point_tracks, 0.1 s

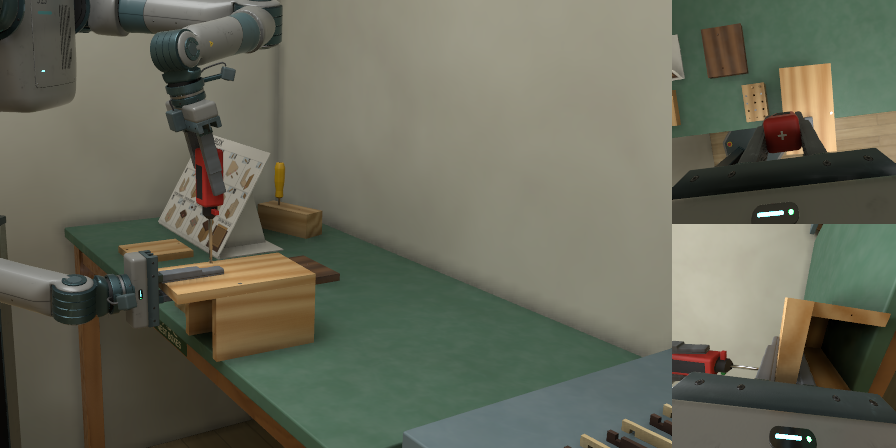R -223 101 1491, 85 -11 52, -3 97 25, 18. L -234 -73 1519, 19 90 38, 55 22 -80, 42. Base. Camera 599, 3 -97 -25
0: (152.5, 286.9, 1.429)
1: (214.9, 267.7, 1.486)
2: (215.0, 287.0, 1.496)
10: (194.8, 124.1, 1.473)
11: (218.4, 187.5, 1.494)
12: (204.3, 181.6, 1.544)
base: (0.000, 0.000, 0.000)

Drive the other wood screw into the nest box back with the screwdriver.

0: (152.4, 287.8, 1.428)
1: (214.3, 271.8, 1.488)
2: (214.6, 282.0, 1.493)
10: (195.1, 130.0, 1.477)
11: (216.7, 192.8, 1.501)
12: (205.4, 187.7, 1.543)
